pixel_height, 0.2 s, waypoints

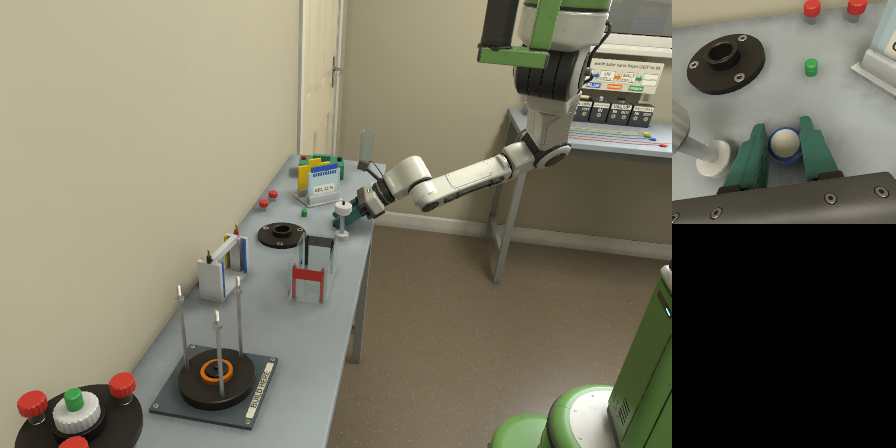R 39 601 1179, -80 60 -1, -1 0 100, 33. Base. Camera 619, 2 46 89, 100 -5 0

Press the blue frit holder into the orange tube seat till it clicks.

R343204058500500500467 B500500500
